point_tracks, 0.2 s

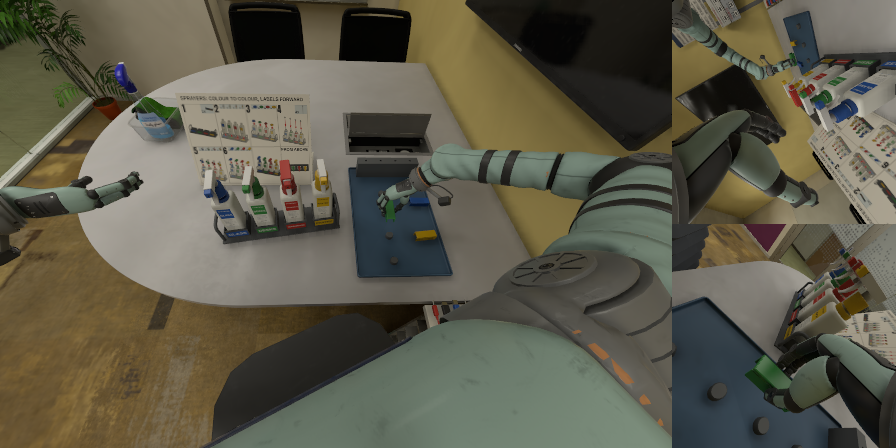R 164 -43 678, -3 54 84, -100 -2 -2, 20, tips 13 24 104, 20 56 105, 6 56 105. L -404 -77 401, -4 -60 80, -100 0 -4, 73, tips 13 3 104, 18 -82 105, 3 -82 105. Base. Head -24 53. Camera 649, 3 -54 -84
0: (400.0, 181.1, 0.577)
1: (395.8, 208.8, 0.678)
2: (382.6, 208.5, 0.678)
3: (0.013, 0.024, 0.104)
4: (0.020, 0.056, 0.105)
5: (0.006, 0.056, 0.105)
10: (41.8, 218.9, 0.305)
11: (82.2, 179.6, 0.399)
12: (136.4, 179.9, 0.403)
13: (0.013, 0.003, 0.104)
14: (0.018, -0.082, 0.105)
15: (0.003, -0.082, 0.105)
base: (0.000, 0.000, 0.000)
head: (-0.414, 0.918)

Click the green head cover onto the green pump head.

0: (384.8, 176.5, 0.539)
1: (380.0, 206.7, 0.640)
2: (371.1, 206.6, 0.639)
3: (0.014, 0.041, 0.099)
4: (0.019, 0.047, 0.103)
5: (0.005, 0.047, 0.102)
10: (41.8, 219.0, 0.305)
11: (82.2, 179.7, 0.399)
12: (136.4, 179.9, 0.403)
15: (0.003, -0.083, 0.105)
